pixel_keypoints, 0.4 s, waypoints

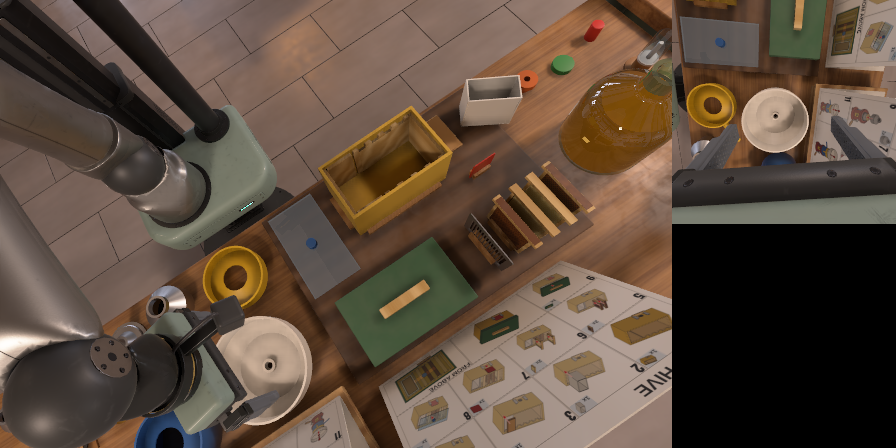R -120 171 471, 29 25 92, 64 67 -38, 110. Base. Camera 768, -16 -27 -95

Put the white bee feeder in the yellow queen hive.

R453611667477553617540644609
